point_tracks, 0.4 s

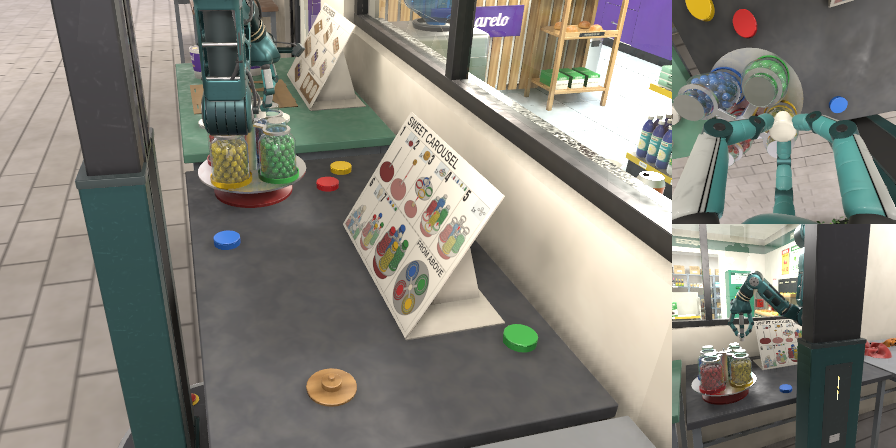R -172 -274 1408, 0 87 48, -49 42 -76, 25, tips 0 -22 150, 17 10 150, -18 10 151. Base. Camera 706, 1 -87 -49
0: (255.9, 49.0, 1.350)
1: (264.9, 99.7, 1.425)
2: (253.4, 105.2, 1.391)
3: (0.000, -0.022, 0.150)
4: (0.017, 0.010, 0.150)
5: (-0.018, 0.010, 0.151)
base: (0.000, 0.000, 0.000)

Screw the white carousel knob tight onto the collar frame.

0: (240.5, 38.7, 1.412)
1: (246.4, 88.4, 1.483)
2: (241.6, 92.1, 1.457)
3: (0.000, 0.005, 0.134)
4: (-0.017, -0.010, 0.123)
5: (0.017, -0.010, 0.123)
